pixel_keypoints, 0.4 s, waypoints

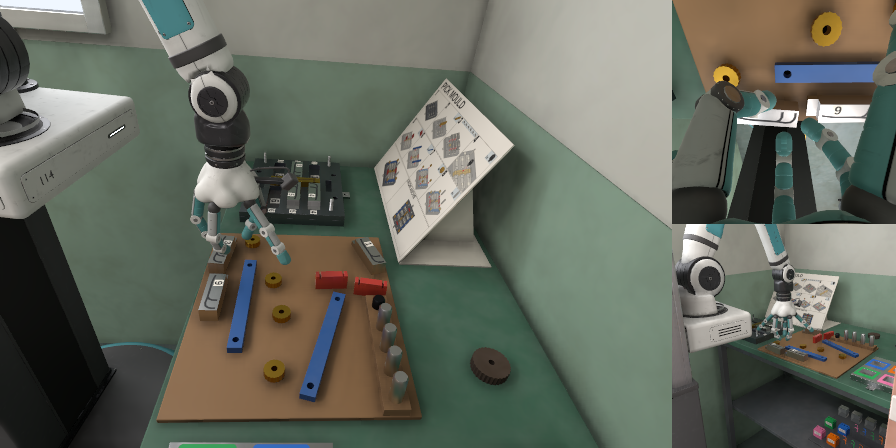R -182 24 695, -8 82 57, -78 30 -55, 37, tips 0 -26 146, 113 -36 129, 16 21 147, -16 21 147, -113 -37 129. Base. Camera 502, 8 -82 -56

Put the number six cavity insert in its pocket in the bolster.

R367471403391564396358565429t500500500i500500500m500500500r500500500l499500500 B500500500
